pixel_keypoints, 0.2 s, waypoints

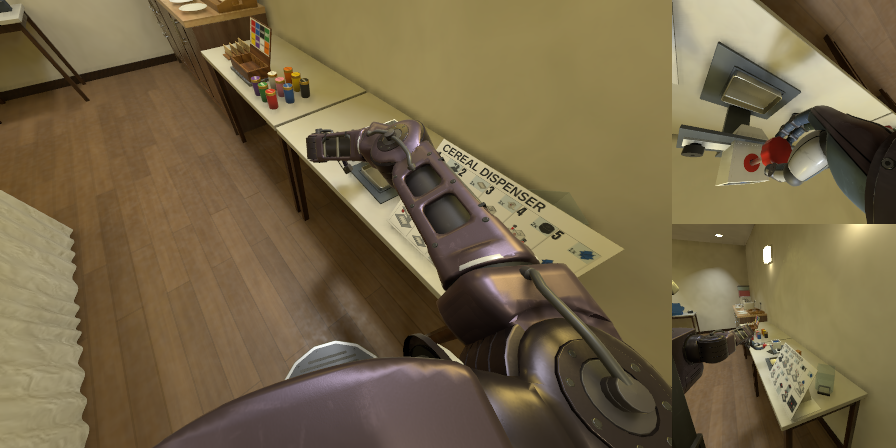R 85 -246 707, 84 -46 30, -27 14 95, 32, tips 14 15 104, 21 60 105, 5 60 105, -9 36 47, -18 35 43. Base. Camera 641, 0 -56 -83

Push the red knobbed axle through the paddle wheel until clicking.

R496403503530378513526385493t503537485i496481494m500480491r500499500l501499501 B500500500
